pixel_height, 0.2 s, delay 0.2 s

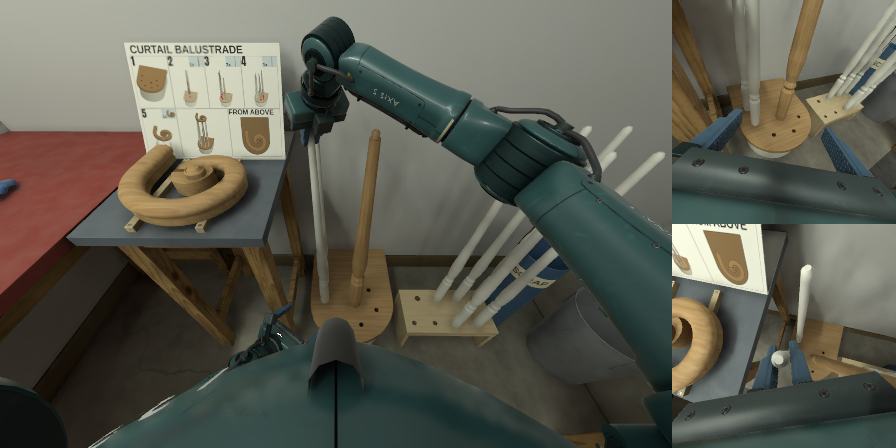R -58 245 508, -23 85 47, 90 0 44, 16. L -93 678 276, 50 48 72, 82 1 -57, 110. Base. Head 0 46. Camera 1037, 0 72 70, 100 0 0

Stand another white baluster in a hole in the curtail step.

R312146772500500500484 L303318360 B500500500
